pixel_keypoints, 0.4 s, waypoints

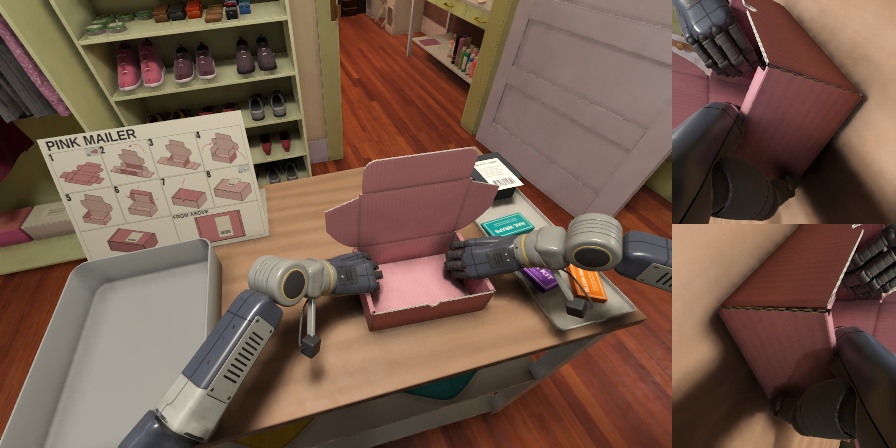R 283 87 669, 1 9 100, -97 24 -2, 5, tips 16 49 123, 20 70 124, 4 69 124, -13 68 121, -28 69 109. L 40 130 645, 5 26 96, -98 17 0, 6, tips 16 -48 122, 21 -69 124, 4 -70 124, -12 -69 121, -27 -75 110. Base. Camera 584, -5 -68 -73

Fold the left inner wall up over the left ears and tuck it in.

R655568515632559512624563513t501513494i500496500m500497499r500499500l500500500 L520591502514593505523591504t504472485i499510498m500505499r500504500l500502500 B500500500
